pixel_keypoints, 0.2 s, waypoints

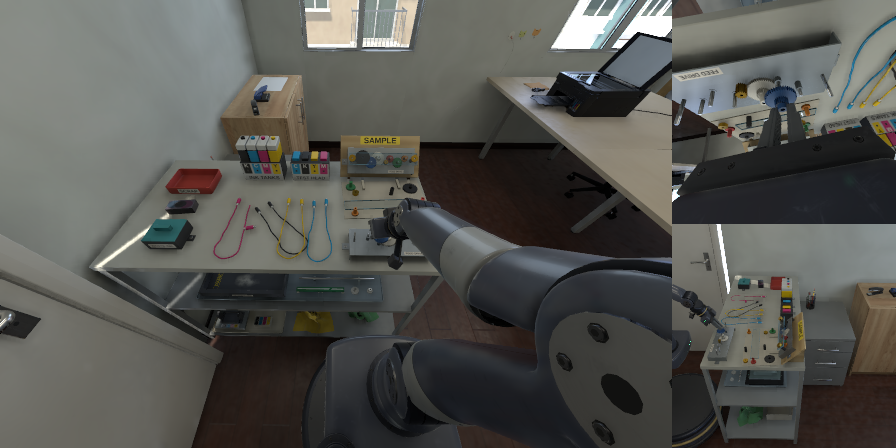R 131 19 634, -8 12 99, -99 11 -10, 11. Base. Head 0 50. Camera 594, 0 -64 -77

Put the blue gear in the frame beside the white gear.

R560504510548510507541511509 B500500500
